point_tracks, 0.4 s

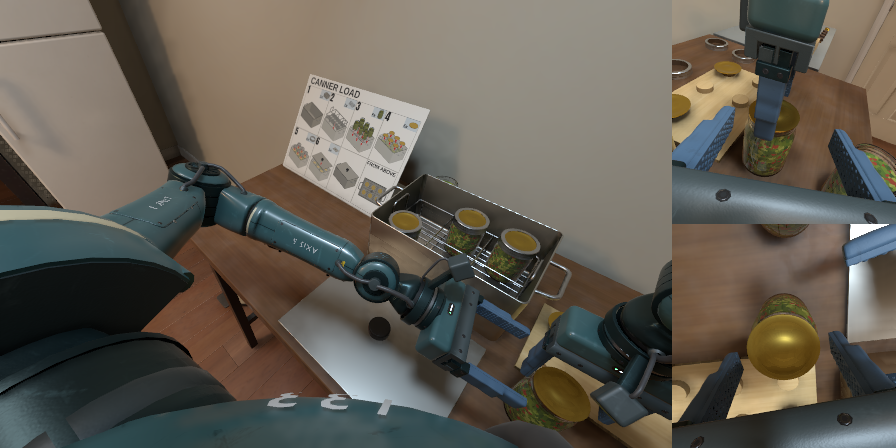R 302 215 368, -1 74 68, -79 -42 44, 79. L 236 180 370, 85 51 -16, -48 60 -64, 87. Base. Head 33 43. Camera 520, 0 -73 -68
0: (632.8, 347.1, 0.286)
1: (612.5, 414.6, 0.346)
2: (524.4, 362.8, 0.390)
10: (431.8, 309.4, 0.389)
11: (510.5, 400.8, 0.336)
12: (516.5, 326.1, 0.404)
base: (0.000, 0.000, 0.000)
head: (0.583, 0.750)

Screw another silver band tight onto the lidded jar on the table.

0: (643.8, 342.3, 0.279)
1: (621.4, 412.5, 0.338)
2: (530.1, 359.4, 0.382)
head: (0.580, 0.750)
